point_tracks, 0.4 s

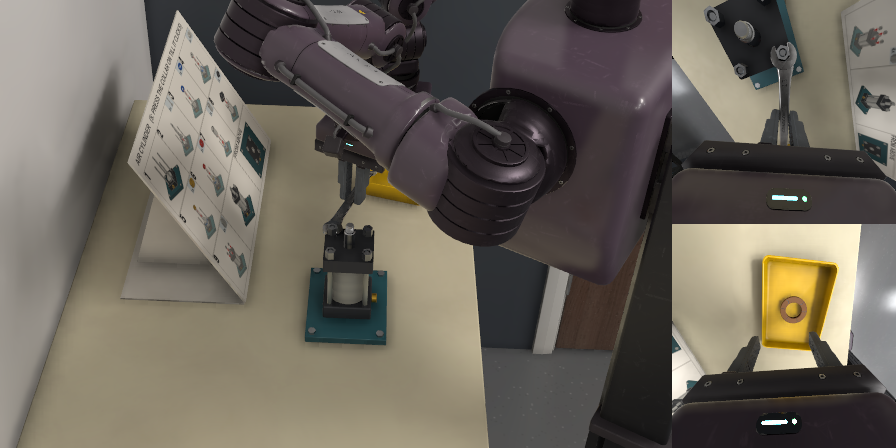R 97 -131 1793, -2 76 65, 99 9 -8, 70. L 25 -47 1601, -3 76 65, -88 -33 34, 14. Base. Camera 1995, 2 -76 -65
0: (396.0, 85.4, 1.715)
1: (365.5, 143.0, 1.797)
2: (418.7, 147.7, 1.789)
10: (355.5, 126.8, 1.522)
11: (342.0, 188.0, 1.606)
12: (361.7, 195.1, 1.595)
base: (0.000, 0.000, 0.000)

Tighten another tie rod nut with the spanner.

0: (396.4, 85.2, 1.715)
1: (365.9, 142.7, 1.796)
2: (419.1, 147.5, 1.789)
10: (372.0, 133.2, 1.510)
11: (364.3, 195.3, 1.594)
12: (373.6, 201.6, 1.583)
